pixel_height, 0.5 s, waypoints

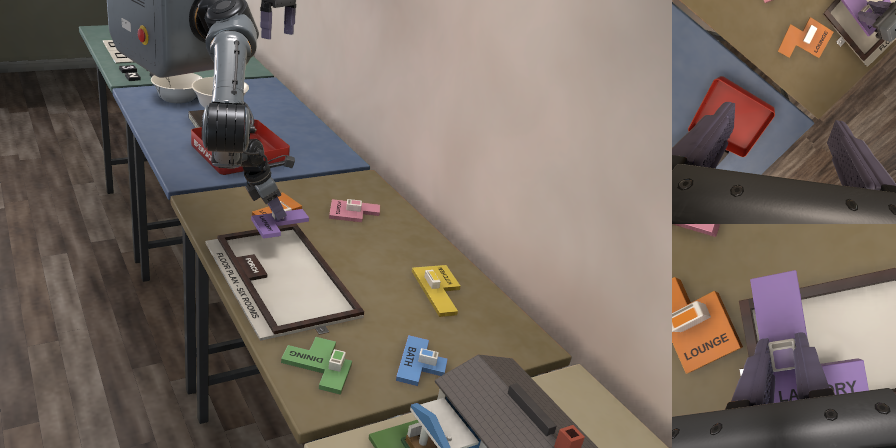R -70 984 1722, 41 89 19, 41 1 -91, 23. L -112 588 2040, 2 100 -9, -55 -6 -83, 94. Base. Camera 1091, 4 51 86, 100 -9 0

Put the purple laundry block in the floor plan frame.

R252223066500498499477 L277031503
